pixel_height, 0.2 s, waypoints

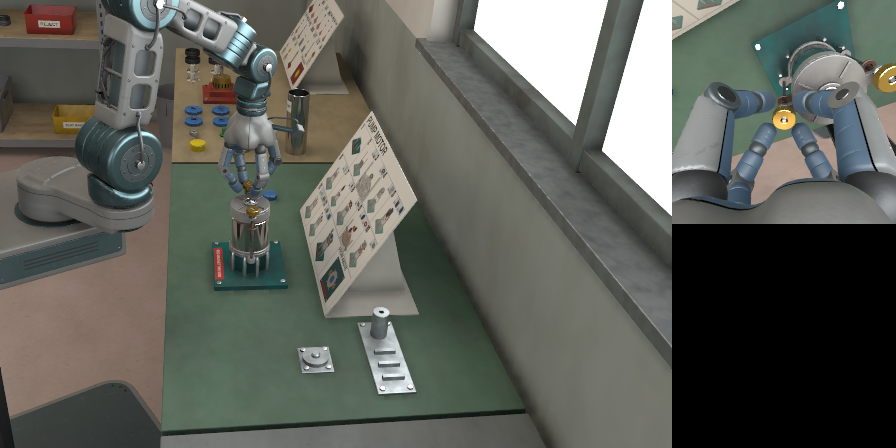R -120 743 1422, 0 100 0, -86 0 -51, 33, tips 0 -26 158, 26 0 157, 0 26 157, -26 0 157. Base. Camera 919, 4 50 86, 100 -8 0

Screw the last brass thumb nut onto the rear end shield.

R248182176500501500490t500506499i496500500m500496500r505500500
